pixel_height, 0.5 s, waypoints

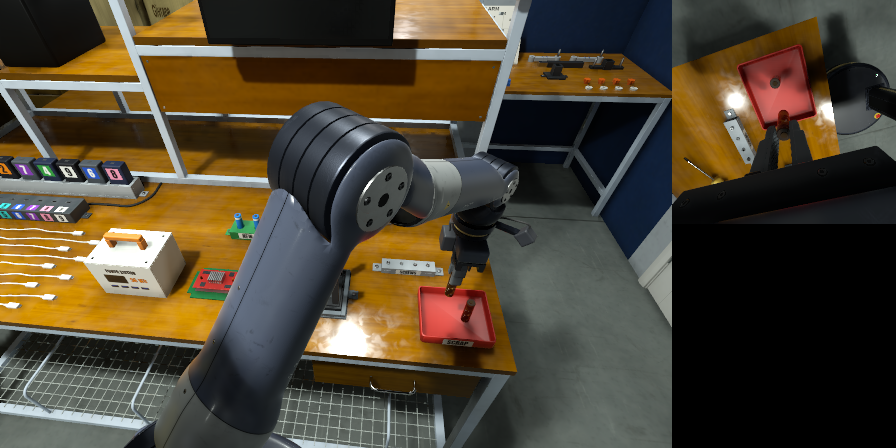R 217 556 447, -2 100 -1, -12 -1 -99, 17. Base. Camera 710, -2 68 73, 100 3 0

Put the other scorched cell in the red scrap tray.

R450285118500500500483 B500500500
